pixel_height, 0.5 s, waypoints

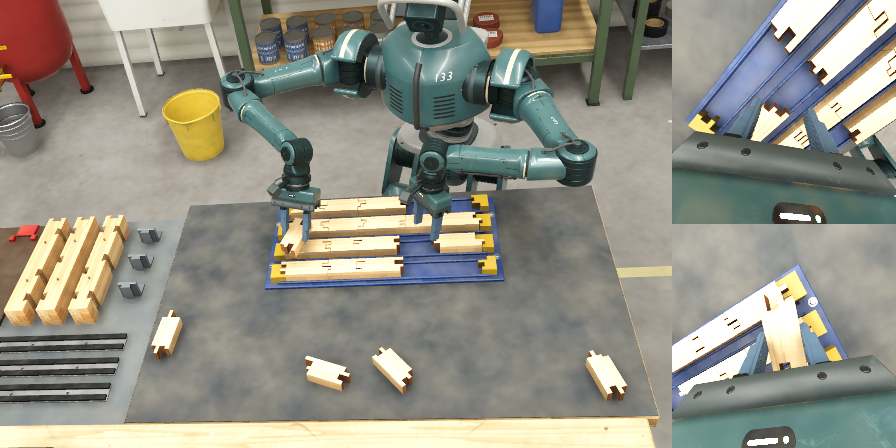R -250 1244 1314, -14 91 -38, -94 0 35, 43. L 69 1242 1298, -12 99 -6, -49 -1 87, 59. Base. Camera 1332, -8 68 73, 99 12 0

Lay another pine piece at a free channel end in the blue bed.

R356242096500425500491 L466260091493456507500
